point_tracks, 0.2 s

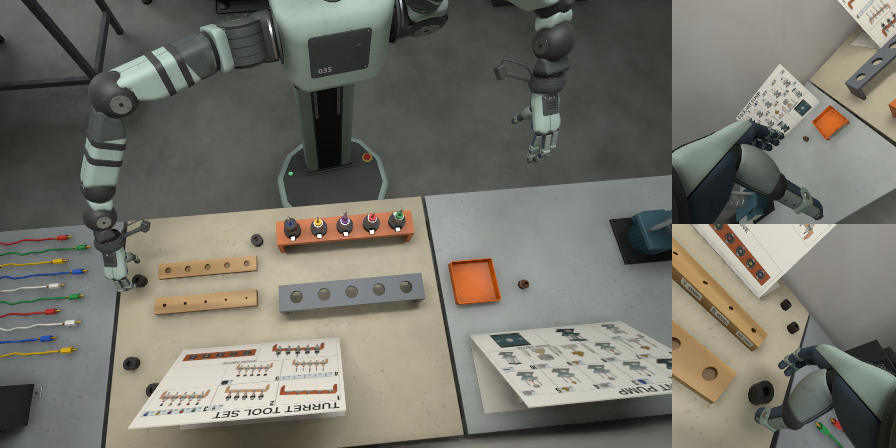R -546 133 1035, 0 33 94, -4 94 -33, 55, tips 12 5 104, 20 73 105, 5 73 105, -8 34 55. L 414 -187 843, 0 34 94, -23 -92 33, 81, tips 13 10 103, 18 -89 104, 3 -89 105, -11 -90 102. Base. Camera 1087, 0 -34 -94
0: (108.1, 261.8, 0.921)
1: (136.1, 258.7, 1.047)
2: (130.1, 286.2, 1.022)
3: (0.012, 0.005, 0.104)
4: (0.020, 0.073, 0.105)
5: (0.005, 0.073, 0.105)
6: (-0.008, 0.034, 0.055)
10: (551.8, 103.9, 0.730)
11: (514.3, 119.2, 0.860)
12: (532.0, 157.8, 0.827)
13: (0.013, 0.010, 0.103)
14: (0.018, -0.089, 0.104)
15: (0.003, -0.089, 0.105)
16: (-0.011, -0.090, 0.102)
base: (0.000, 0.000, 0.000)

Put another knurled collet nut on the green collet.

0: (105.7, 264.1, 0.934)
1: (133.4, 261.2, 1.060)
2: (127.5, 288.4, 1.034)
3: (0.012, 0.006, 0.104)
4: (0.019, 0.073, 0.105)
10: (552.0, 103.7, 0.730)
11: (514.4, 119.1, 0.860)
12: (532.1, 157.6, 0.827)
